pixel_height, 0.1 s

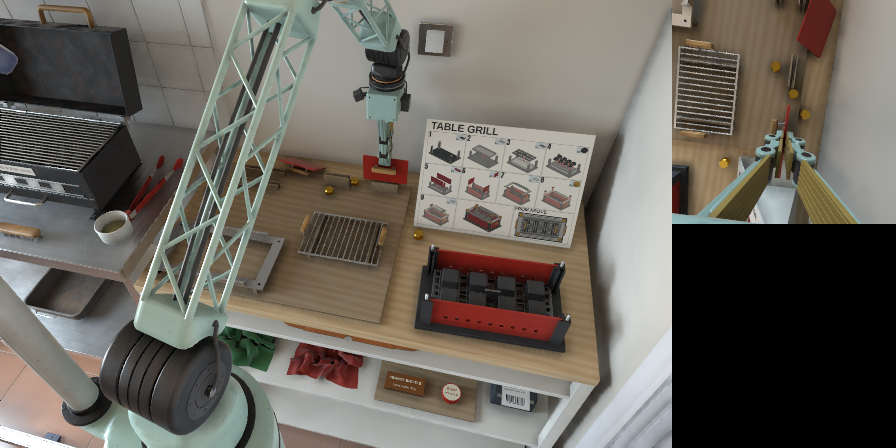R 94 912 1126, 1 100 1, 27 -1 96, 4. Base. Camera 1054, -4 72 69, 100 5 0

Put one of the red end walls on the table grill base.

R387148193499510501496 B500500500
